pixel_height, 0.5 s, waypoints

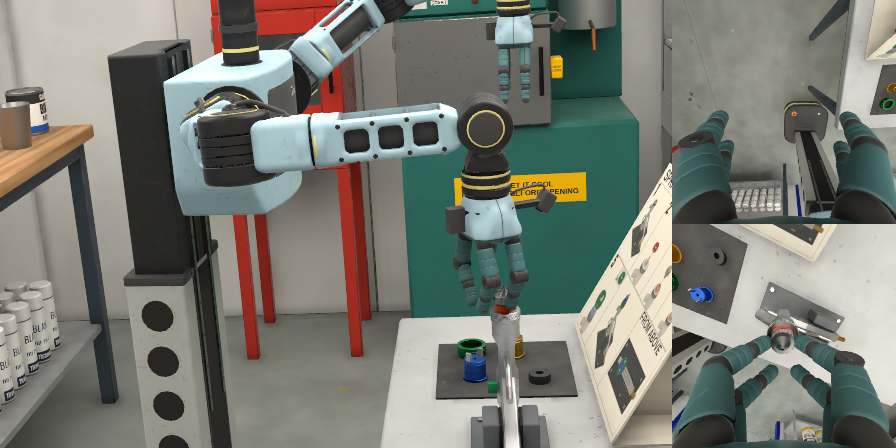R 158 488 1320, 0 100 0, 31 0 -95, 21, tips 18 -20 131, 19 18 131, -19 15 130, -19 -14 130. L 299 349 2009, 0 100 0, -17 0 -98, 112, tips 19 66 131, 19 -66 131, -19 -66 131, -19 66 131. Base. Camera 693, -2 28 96, 100 7 0

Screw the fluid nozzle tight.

R489292205500588500483t500514495i500481492m500485494r500516494 L515088344500500500500 B500500500
